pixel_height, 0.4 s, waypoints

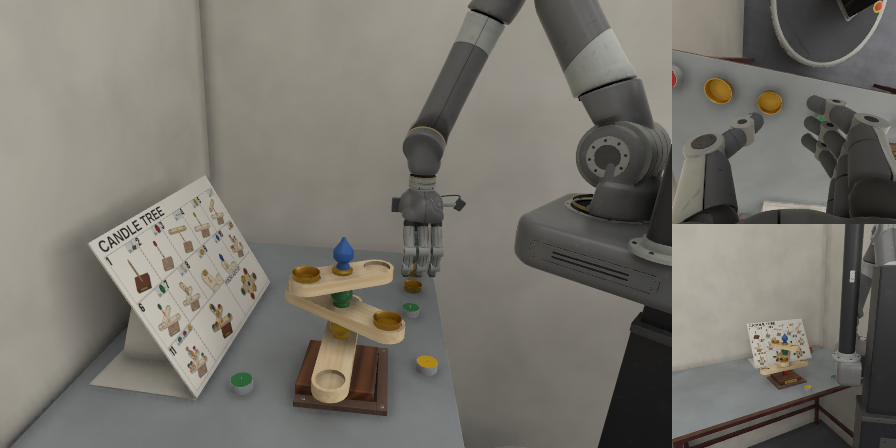R 201 456 1005, 0 100 -4, 3 -4 -100, 56, tips 0 -40 176, 30 38 178, 0 38 178, -30 38 178. Base. Camera 544, 1 34 94, 100 -3 0

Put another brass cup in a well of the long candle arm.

R413271050501497500499t500500499i500500500m500500499r500500500 B501500501
